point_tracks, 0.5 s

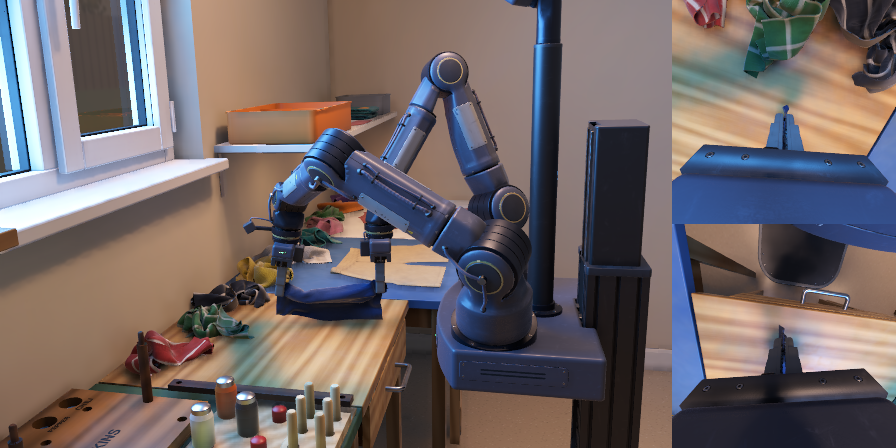R 103 148 1552, 2 98 18, -2 18 -98, 4. L -132 156 1558, -13 97 21, 2 -21 98, 3. Base. Camera 1353, -4 -97 -23
0: (378.5, 235.8, 1.531)
1: (378.9, 284.6, 1.564)
2: (379.4, 287.4, 1.540)
10: (284.6, 240.0, 1.532)
11: (279.5, 287.6, 1.569)
12: (278.4, 290.7, 1.546)
base: (0.000, 0.000, 0.000)

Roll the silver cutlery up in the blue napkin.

0: (383.4, 233.6, 1.555)
1: (383.6, 283.3, 1.575)
2: (382.5, 284.8, 1.555)
10: (295.8, 234.1, 1.596)
11: (288.2, 281.1, 1.622)
12: (285.6, 282.9, 1.599)
